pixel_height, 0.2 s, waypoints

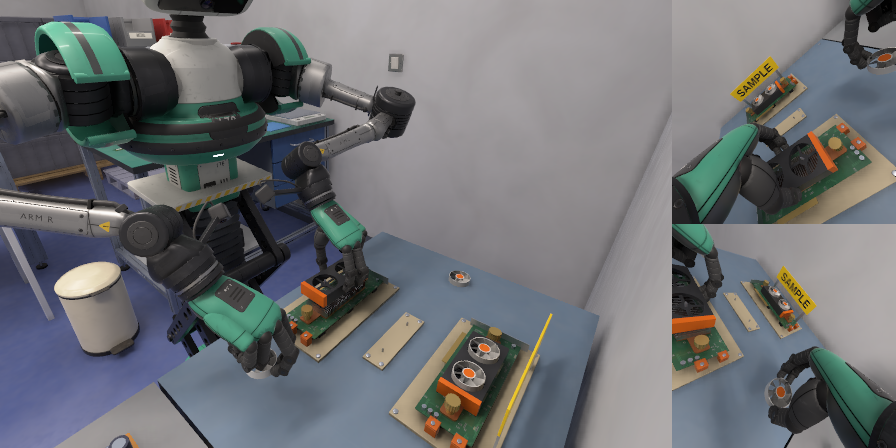R -99 390 337, 0 100 0, 97 0 -26, 38, tips 15 19 125, 24 73 126, 6 72 125, -10 42 58, -21 41 53. L 6 398 537, 0 100 1, -75 -1 67, 51, tips 14 -12 124, 25 -77 125, 8 -78 125, -10 -43 56, -22 -41 51. Base. Camera 471, 0 47 88, 100 -1 0

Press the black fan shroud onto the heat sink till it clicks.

R260358081500500500485t501504499i499498500m500499500r500499502l500499502 L336275073500500500486t506447480i497528493m497528490r500500500l500500500 B500500500
